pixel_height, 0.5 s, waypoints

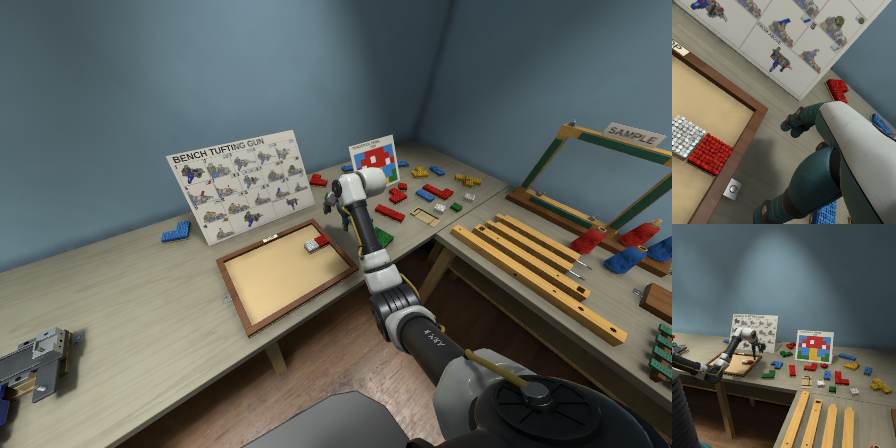R 25 512 565, 0 100 0, -59 0 81, 89, tips 15 -5 125, 24 98 125, 7 99 125, -10 40 66, -21 39 60. Base. Head -26 38. Camera 600, 3 69 72, 100 -5 0

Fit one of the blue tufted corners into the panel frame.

R360208062501498500499t500500500i500500500m500500500r500500500l501500499
